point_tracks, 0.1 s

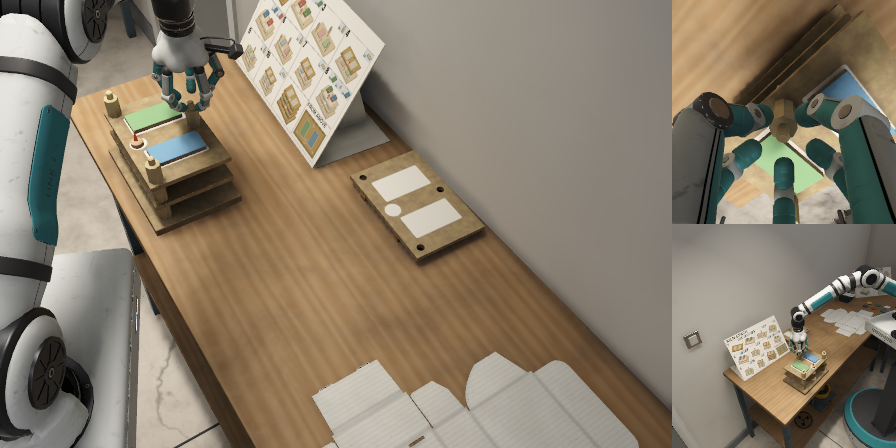R -272 -239 1217, -3 63 78, -91 31 -29, 38, tips 0 -27 146, 26 -9 147, 16 22 146, -16 22 146, -26 -8 146. Base. Camera 984, 4 -64 -77
0: (180.1, 41.1, 1.123)
1: (204.8, 91.5, 1.225)
2: (174.5, 99.4, 1.208)
3: (0.000, -0.027, 0.146)
4: (0.026, -0.009, 0.147)
5: (0.016, 0.022, 0.146)
6: (-0.016, 0.022, 0.146)
7: (-0.026, -0.008, 0.146)
base: (0.000, 0.000, 0.000)

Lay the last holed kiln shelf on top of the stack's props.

0: (196.1, 38.3, 1.108)
1: (219.9, 89.6, 1.210)
2: (189.3, 97.6, 1.193)
6: (-0.016, 0.022, 0.147)
7: (-0.025, -0.008, 0.146)
